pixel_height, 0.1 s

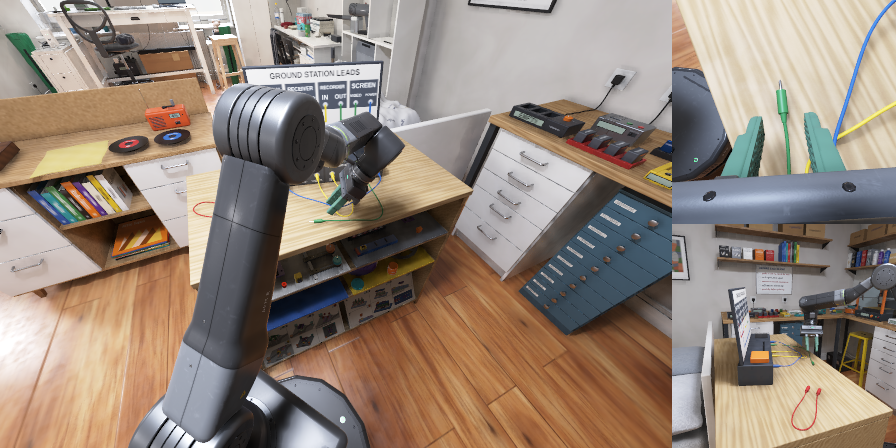R -15 475 551, -60 80 -4, -6 0 100, 34. Base. Head -60 45. Camera 540, 0 71 71, 100 0 0

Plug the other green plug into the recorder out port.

R328207056500499500500 B500500500
